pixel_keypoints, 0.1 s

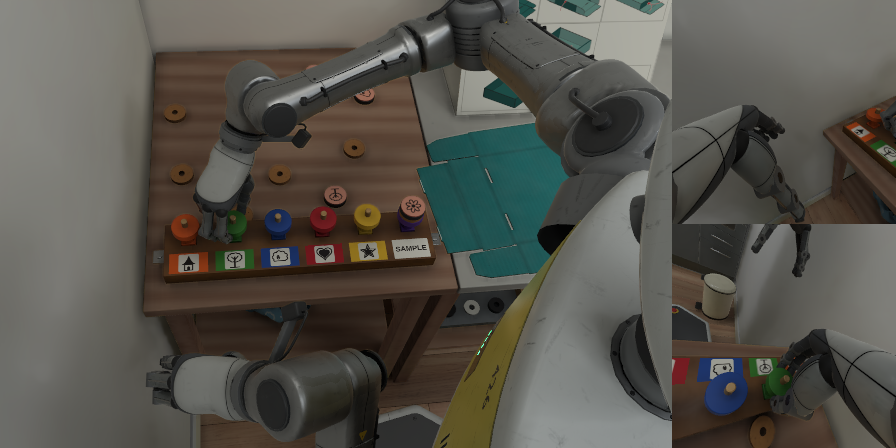R -172 -5 1003, -6 50 86, -52 72 -46, 37, tips 14 25 134, 26 78 135, 7 77 135, -11 44 66. L -163 191 795, -10 18 98, 100 1 10, 104, tips 9 10 133, 25 -112 135, 6 -113 135, -11 -113 131. Base. Camera 1718, 7 -51 -86

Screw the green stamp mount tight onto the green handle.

R391435501408488494385504507t501521494i498489498m500490497r500501497 L366723500423713500329715500 B500500500
